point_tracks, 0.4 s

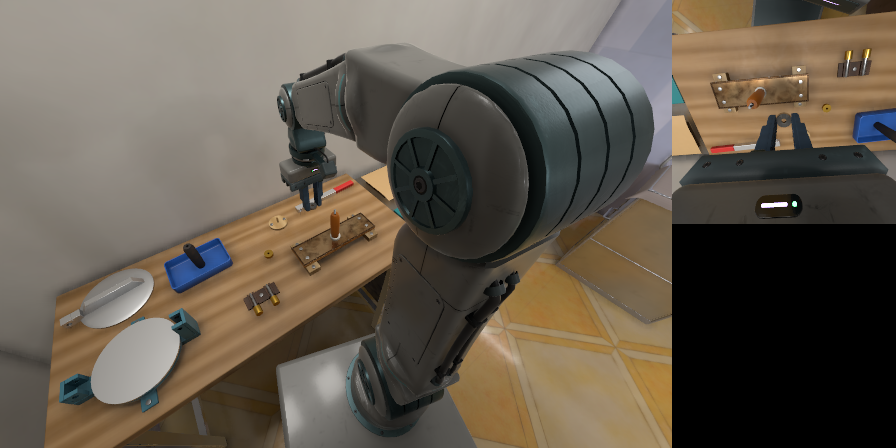R -57 -51 579, 0 68 73, -82 42 -39, 21. Camera 580, 0 -67 -74
0: (307.0, 157.4, 0.491)
1: (318.4, 198.5, 0.587)
2: (303.8, 205.0, 0.571)

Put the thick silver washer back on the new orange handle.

0: (333.0, 156.0, 0.516)
1: (336.6, 197.1, 0.608)
2: (330.0, 200.2, 0.600)
